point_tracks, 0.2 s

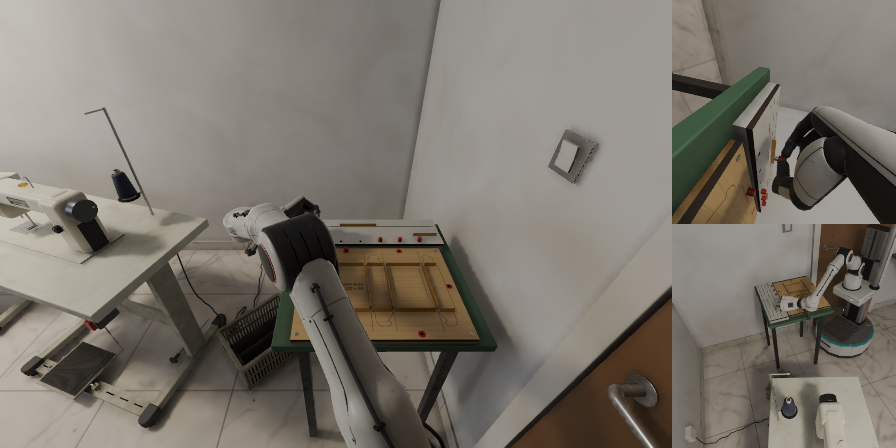R -44 24 979, 89 36 29, 0 -64 77, 0, tips 25 53 154, 26 82 157, 9 64 91, -15 60 81, -31 59 74. Base. Head -23 36. Camera 1473, 0 -81 -59
0: (290.3, 217.2, 0.944)
1: (322.3, 231.7, 0.971)
2: (322.6, 227.9, 0.987)
3: (0.025, 0.053, 0.154)
4: (0.026, 0.082, 0.157)
5: (0.009, 0.064, 0.091)
6: (-0.015, 0.060, 0.081)
7: (-0.031, 0.059, 0.074)
base: (0.000, 0.000, 0.000)
head: (-0.400, 0.627)

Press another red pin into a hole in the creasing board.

0: (290.6, 220.5, 0.951)
1: (322.5, 234.7, 0.979)
2: (322.7, 230.8, 0.994)
3: (0.025, 0.056, 0.153)
4: (0.026, 0.078, 0.155)
5: (0.009, 0.063, 0.092)
6: (-0.015, 0.061, 0.081)
7: (-0.030, 0.059, 0.074)
